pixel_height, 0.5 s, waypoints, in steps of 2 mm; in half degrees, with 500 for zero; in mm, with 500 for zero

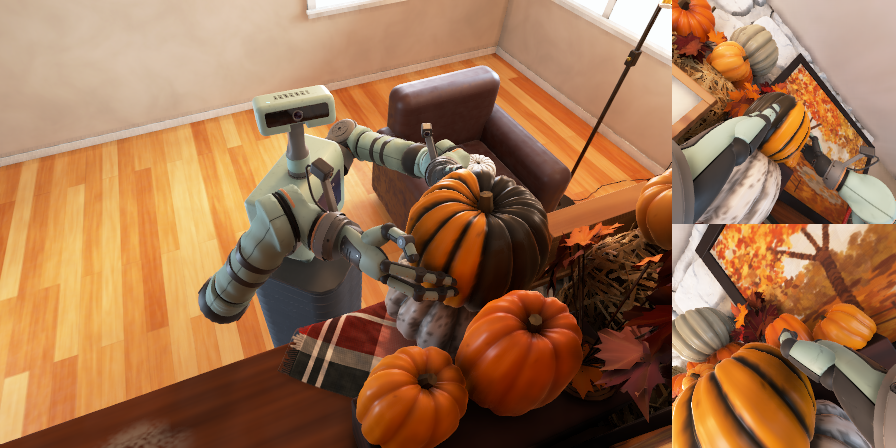R 105 404 306, 99 3 13, 13 -9 -99, 5, tips 45 75 59, 18 90 104, 4 94 105. L 113 460 460, -80 -20 -57, -60 39 70, 24, tips 47 -87 63, 22 -121 81, 4 -126 88. Camera 2209, -2 75 66, 100 3 0

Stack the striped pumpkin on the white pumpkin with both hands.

R436246902500497500495t499500500i499489503m500490502 L415191875500504498498t500500500i500500500m496505505
